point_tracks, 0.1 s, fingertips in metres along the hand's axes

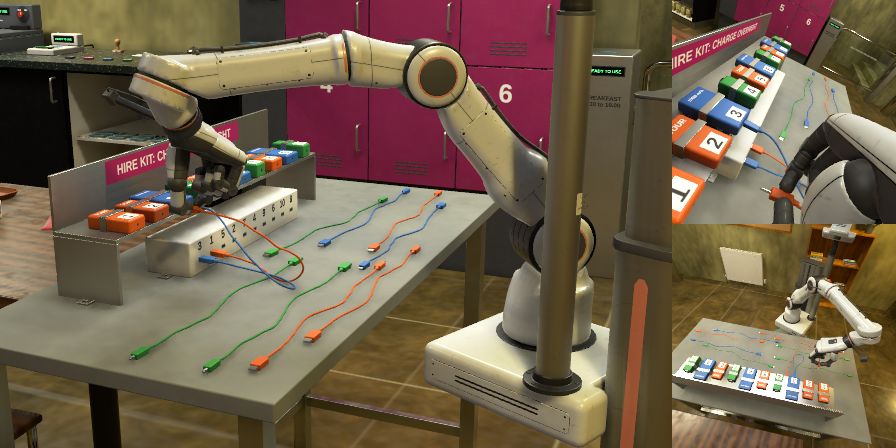R -248 -18 1606, -14 92 37, 50 -26 83, 0, tips 23 52 154, 26 80 157, 9 64 89, -14 62 79, -31 60 72. Base. Camera 1401, 0 -96 -28
0: (197.9, 146.7, 1.561)
1: (188.0, 213.8, 1.597)
2: (195.2, 210.9, 1.614)
3 thumb: (0.023, 0.052, 0.154)
4 index: (0.026, 0.080, 0.157)
5 middle: (0.009, 0.064, 0.089)
6 ring: (-0.014, 0.062, 0.079)
7 little: (-0.031, 0.060, 0.072)
base: (0.000, 0.000, 0.000)

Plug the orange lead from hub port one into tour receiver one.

0: (180.2, 157.1, 1.551)
1: (169.3, 224.9, 1.583)
2: (175.9, 221.9, 1.601)
3 thumb: (0.028, 0.078, 0.140)
4 index: (0.031, 0.055, 0.141)
6 ring: (-0.015, 0.062, 0.079)
7 little: (-0.030, 0.060, 0.072)
